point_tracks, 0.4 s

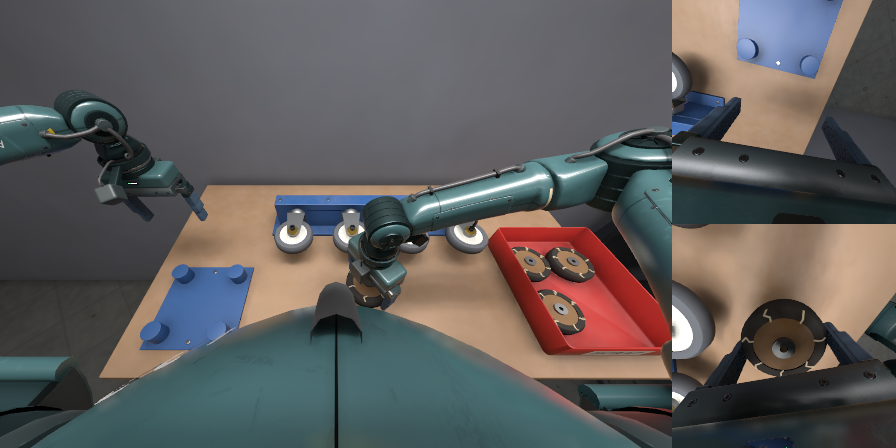R 72 131 490, 0 64 77, 56 64 -52, 99. L -349 -21 484, 1 64 77, -100 1 1, 110. Base. Head 0 50. Camera 549, 0 -64 -77
0: (375.6, 253.6, 0.397)
1: (351.5, 262.8, 0.521)
2: (386.4, 305.3, 0.458)
10: (134.5, 167.3, 0.392)
11: (143.4, 213.7, 0.484)
12: (203.1, 213.2, 0.484)
base: (0.000, 0.000, 0.000)
head: (0.001, 0.871)

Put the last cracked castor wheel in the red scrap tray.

0: (430.8, 230.0, 0.368)
1: (394.9, 247.4, 0.490)
2: (430.7, 287.4, 0.431)
10: (134.4, 167.3, 0.391)
11: (143.3, 213.7, 0.484)
12: (203.1, 213.2, 0.483)
head: (0.003, 0.871)
